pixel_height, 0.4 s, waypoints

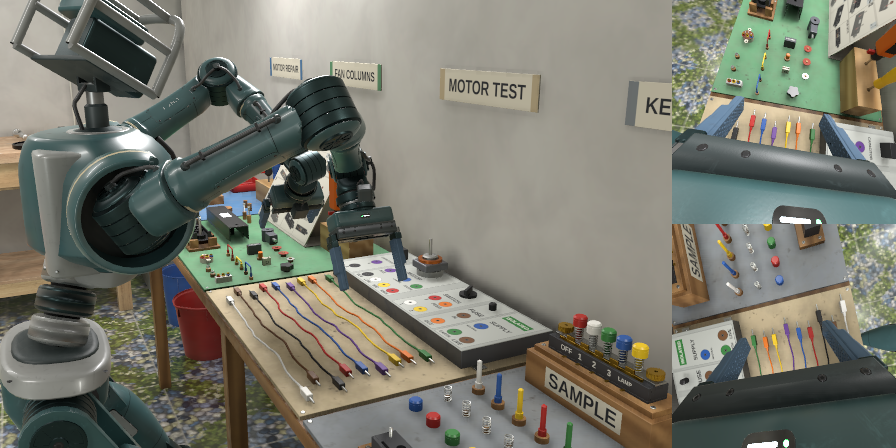R 60 404 1120, 19 87 -44, -92 0 -40, 101. L -117 404 1525, -27 70 66, 92 0 38, 106. Base. Camera 572, 0 26 96, 100 1 0

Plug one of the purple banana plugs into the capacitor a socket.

R375301126489500495447 L288237126500500500447 B500500500
